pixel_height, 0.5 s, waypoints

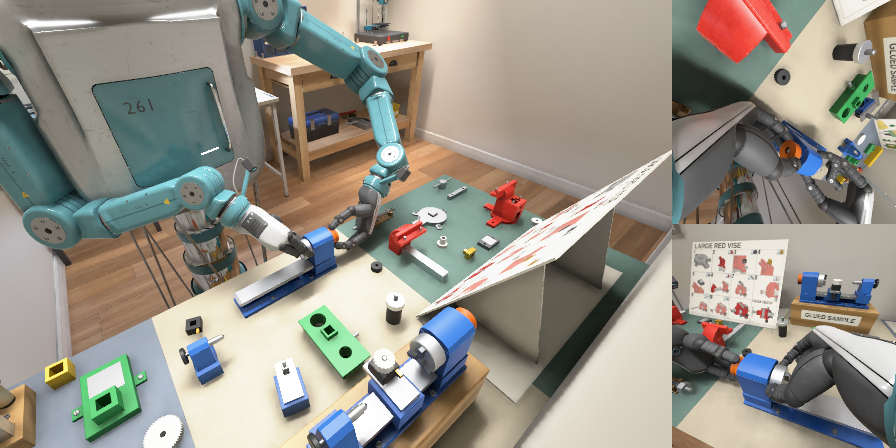R -80 423 485, 52 76 38, 58 0 -81, 19, tips 17 23 124, 15 69 125, 6 45 63. L -15 432 532, -81 -1 -58, -11 -98 18, 25, tips 16 -27 124, 23 -67 125, 6 -68 125. Base. Camera 503, -2 61 80, 100 3 0

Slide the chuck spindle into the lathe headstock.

R302247076500500501485t500530490i505470488m500500500 L334233070412499436486t500498500i500501500m500501500 B500500500
